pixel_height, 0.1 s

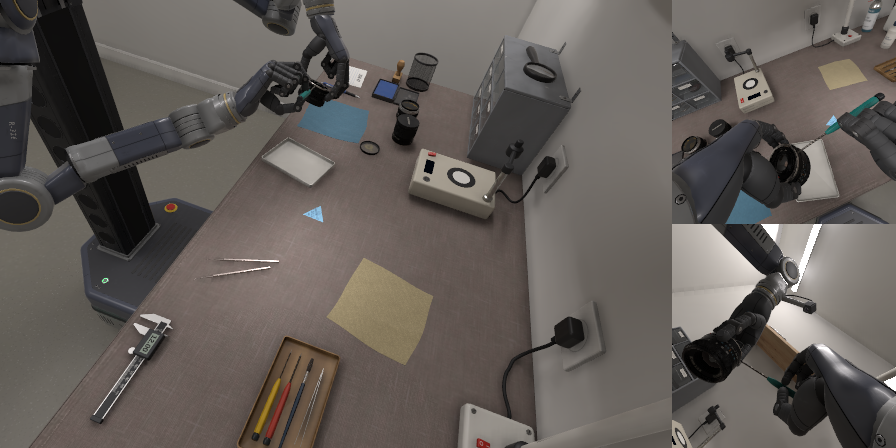R 9 370 645, 99 11 -1, 11 -92 39, 0, tips 18 36 107, 19 54 108, 7 46 63, -10 43 56, -22 42 51. L 19 409 743, -33 91 -26, -92 -24 30, 55, tips 15 -13 125, 24 -83 125, 6 -84 125, -10 -43 55, -22 -42 51. Camera 596, 12 75 65, 99 -16 0

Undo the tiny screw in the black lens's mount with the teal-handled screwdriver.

R309091228496494482501t501506497i501493496m500500500r500500500l500500500 L314085187500500500485t506458487i498521496m500521494r500500500l500500500
